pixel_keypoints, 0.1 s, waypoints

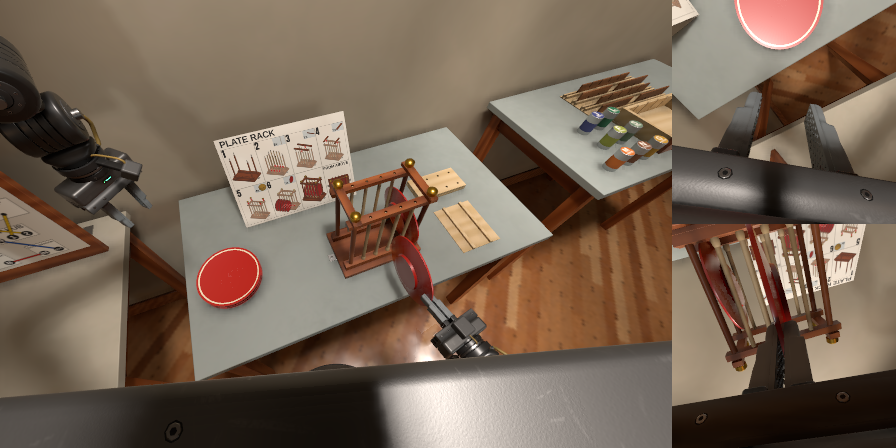R 223 180 656, -52 -65 55, -86 42 -31, 4. L -412 -24 555, 0 55 83, -38 77 -51, 40. Base. Head -4 56. Camera 1579, 0 -56 -83

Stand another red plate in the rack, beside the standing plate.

R644664517607598513602603516 L256418500288498500311465500 B500500500 E501500
